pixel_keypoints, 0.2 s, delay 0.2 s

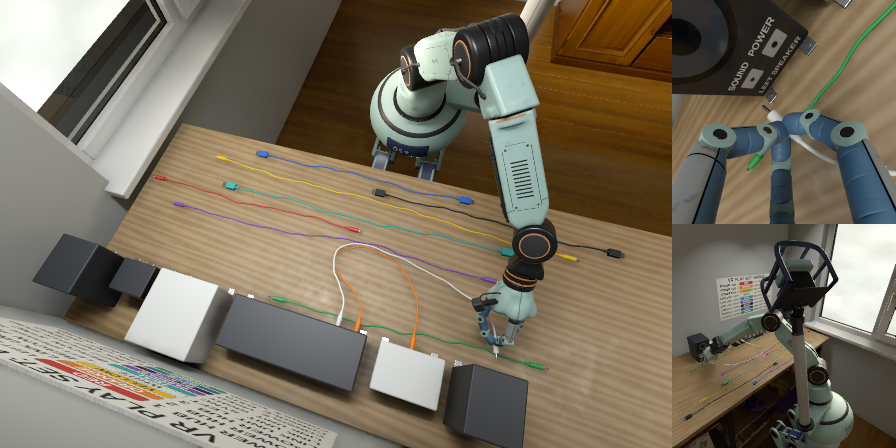R 350 255 758, -8 91 42, 17 -40 90, 0, tips 0 -3 140, 10 2 144, -9 2 144. Base. Camera 1649, -6 -41 -91

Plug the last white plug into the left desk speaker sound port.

R679618492659692488657670514t500515488i470487475m530486475 B500500500
